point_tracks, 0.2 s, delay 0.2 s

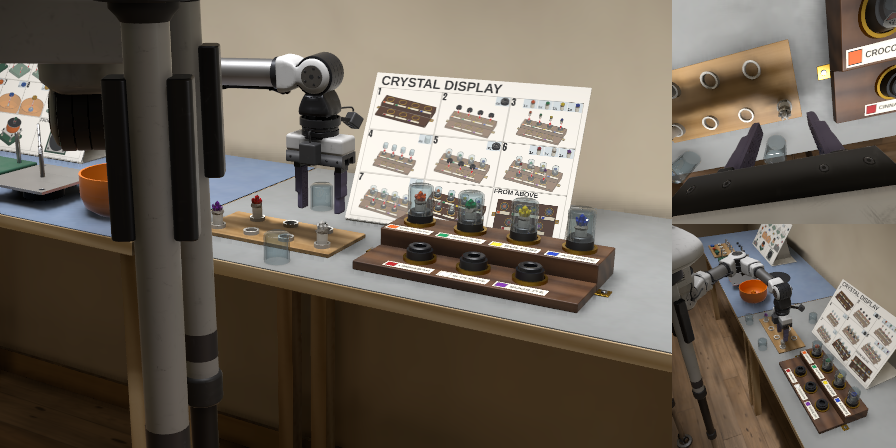R -26 -36 1706, 1 95 30, 87 15 -48, 62. Base. Camera 1355, 0 -96 -29
0: (319.4, 133.9, 1.670)
1: (299.8, 199.0, 1.726)
2: (340.9, 205.5, 1.687)
base: (0.000, 0.000, 0.000)

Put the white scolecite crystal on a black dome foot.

0: (319.9, 148.3, 1.677)
1: (305.2, 213.5, 1.727)
2: (336.2, 218.6, 1.698)
